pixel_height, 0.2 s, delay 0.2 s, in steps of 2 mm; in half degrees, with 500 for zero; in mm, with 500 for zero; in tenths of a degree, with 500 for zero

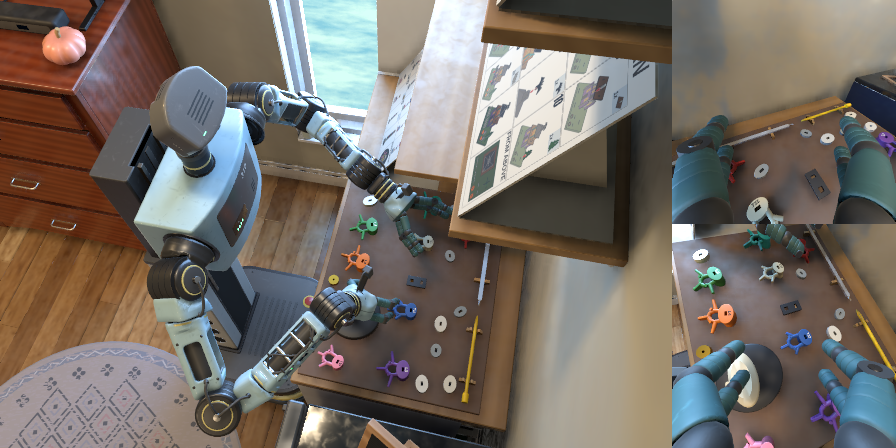R -15 1343 562, 40 81 42, 82 -11 -57, 80, tips 19 -48 131, 19 48 131, -19 48 131, -19 -47 131. L 129 1315 724, 73 35 -59, -63 -1 -78, 112, tips 19 66 131, 19 -66 131, -19 -66 131, -19 66 131. Base. Camera 2257, -7 87 50, 100 8 0

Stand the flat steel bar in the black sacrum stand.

R364298450474484518502t500499500i500502500m500502500r500498500 L431230471500500500500t500500500r500500500 B500500500
